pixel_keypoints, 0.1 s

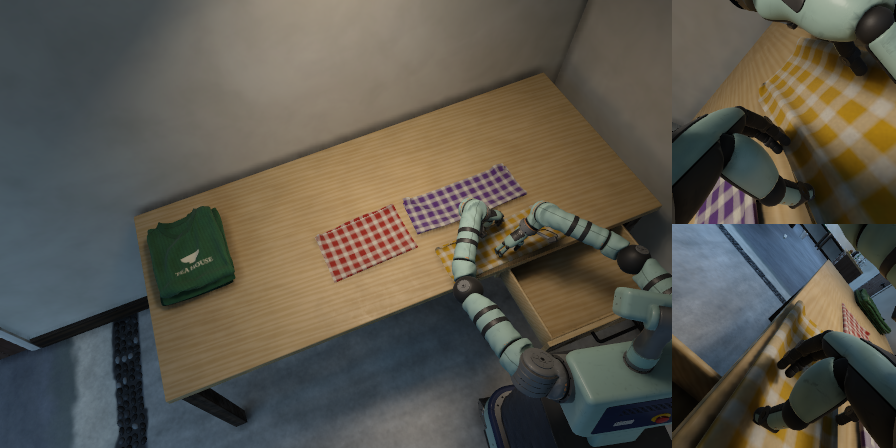R 612 98 1697, 8 52 85, -94 32 -11, 47, tips 13 10 104, 18 70 106, 4 69 105. L 569 10 1753, 11 50 86, -90 42 -12, 47, tips 13 -9 105, 17 -69 105, 3 -69 105. Base. Camera 2394, -9 -50 -86

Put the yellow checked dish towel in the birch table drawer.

R678515502676537502662544502t500500500i500500500m500500500 L658478502644510502661497503t500500500i500500500m500500500 B500500500
